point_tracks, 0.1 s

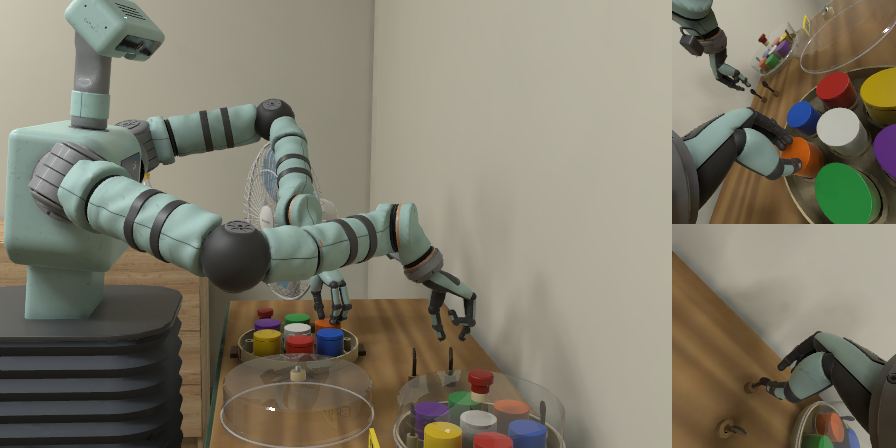R 187 177 1206, -1 98 18, 100 0 8, 11, tips 13 23 104, 13 56 106, 5 36 62. L -15 170 1377, -1 98 18, -69 -14 71, 21, tips 12 -22 104, 18 -56 105, 4 -56 105. Base. Camera 1330, 2 -98 -18
0: (454.4, 260.3, 1.185)
1: (441.9, 333.1, 1.205)
2: (460.6, 332.8, 1.208)
3: (0.013, 0.023, 0.104)
4: (0.013, 0.056, 0.106)
5: (0.005, 0.036, 0.062)
10: (327.8, 251.5, 1.355)
11: (319.4, 312.7, 1.392)
12: (334.9, 317.8, 1.363)
13: (0.012, -0.022, 0.104)
14: (0.018, -0.056, 0.105)
15: (0.004, -0.056, 0.105)
base: (0.000, 0.000, 0.000)

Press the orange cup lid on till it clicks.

0: (455.7, 260.7, 1.185)
1: (443.1, 333.4, 1.205)
2: (461.8, 333.2, 1.207)
4: (0.013, 0.056, 0.105)
5: (0.005, 0.037, 0.063)
10: (329.3, 249.8, 1.339)
11: (324.2, 312.9, 1.369)
12: (333.0, 315.7, 1.353)
13: (0.014, -0.035, 0.101)
14: (0.018, -0.047, 0.103)
15: (0.004, -0.052, 0.104)
